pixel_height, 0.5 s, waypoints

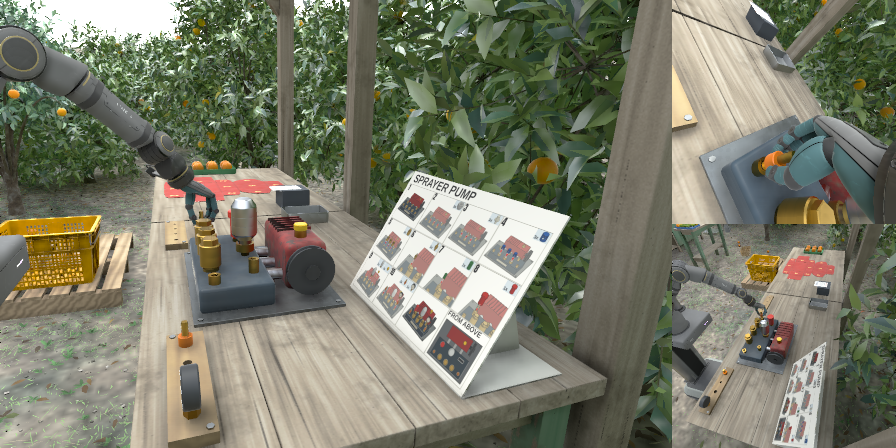R -333 304 1093, 0 100 -2, 76 2 65, 15, tips 13 23 104, 20 51 105, 6 51 105. Base. Camera 412, 1 27 96, 100 -3 0

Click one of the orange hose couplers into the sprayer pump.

R201229085500500500485t502523492i498490496m499488494 B500500500
